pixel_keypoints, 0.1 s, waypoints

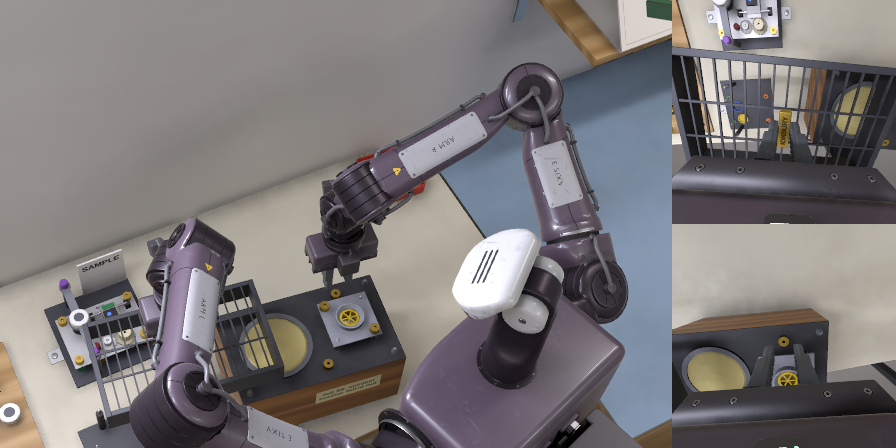R 3 92 1903, -6 57 82, 94 -24 24, 25. L -242 182 1760, -6 58 82, 94 -24 24, 14. Base. Camera 1802, 7 -57 -82

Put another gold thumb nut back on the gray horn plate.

R505529507487592507512582507 L343611500352668499340673501 B500500500
